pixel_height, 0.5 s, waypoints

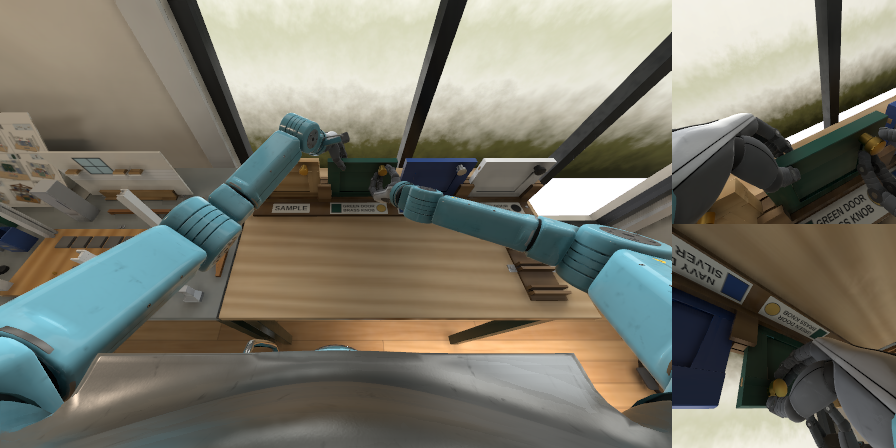R 141 468 498, 0 -1 100, -53 85 1, 25, tips 15 27 124, 24 67 125, 7 68 125. L 19 461 534, 42 91 0, 0 0 -100, 13, tips 16 -33 125, 25 -60 126, 7 -61 125. Base. Head 0 56. Camera 632, 0 83 56, 100 0 0

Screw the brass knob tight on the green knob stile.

R382172163499501369502t500498500i500501500m500500500 L341162169500500500487t504471488i497516494m499512495
